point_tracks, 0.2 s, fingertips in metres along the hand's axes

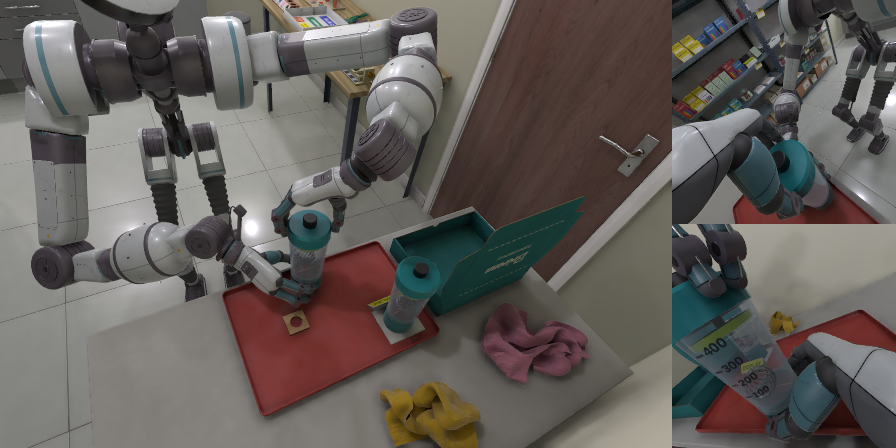R -80 131 932, 76 15 63, 36 71 -61, 71, tips 21 8 153, 30 99 155, 6 100 154. L -52 2 805, -10 67 73, 99 3 10, 89, tips 22 -7 153, 30 -118 155, 5 -116 154. Base. Camera 824, 9 -67 -74
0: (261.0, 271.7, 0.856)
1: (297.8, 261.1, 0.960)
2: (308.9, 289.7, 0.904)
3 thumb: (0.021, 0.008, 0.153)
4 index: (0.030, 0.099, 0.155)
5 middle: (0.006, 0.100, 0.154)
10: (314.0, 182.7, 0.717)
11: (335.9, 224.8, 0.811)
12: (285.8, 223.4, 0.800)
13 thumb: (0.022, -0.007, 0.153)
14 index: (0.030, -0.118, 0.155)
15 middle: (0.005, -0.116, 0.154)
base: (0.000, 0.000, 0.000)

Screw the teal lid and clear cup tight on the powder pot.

0: (261.0, 272.4, 0.856)
1: (298.5, 263.6, 0.955)
2: (307.9, 287.6, 0.909)
3 thumb: (0.025, 0.047, 0.147)
4 index: (0.030, 0.075, 0.151)
5 middle: (0.006, 0.089, 0.152)
10: (313.8, 184.1, 0.716)
11: (330.6, 232.5, 0.796)
12: (291.3, 217.7, 0.814)
13 thumb: (0.022, -0.029, 0.152)
14 index: (0.030, -0.102, 0.156)
15 middle: (0.006, -0.108, 0.154)
